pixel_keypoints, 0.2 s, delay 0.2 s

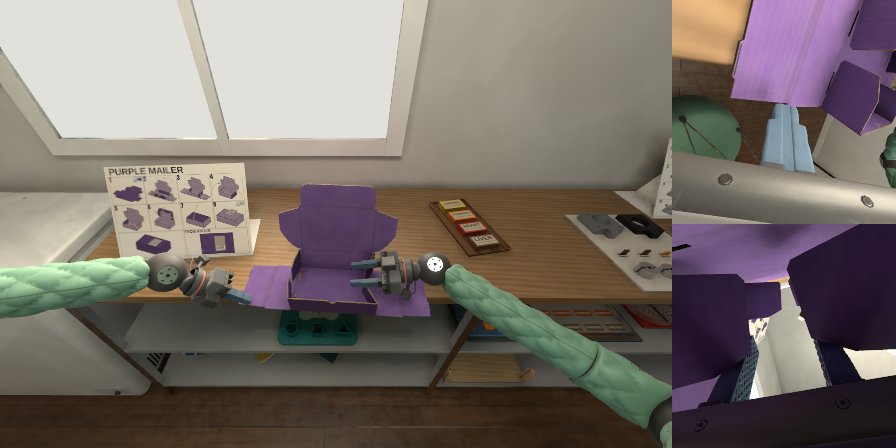R 54 140 740, -97 11 20, -8 65 -75, 50. L -242 203 719, 68 46 57, 72 -55 -42, 0. Base. Head 0 40. Camera 1480, 0 -76 -65

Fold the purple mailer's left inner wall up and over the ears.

R562571505518559509518593500 L350605487398620485395626484 B500500499 E501500
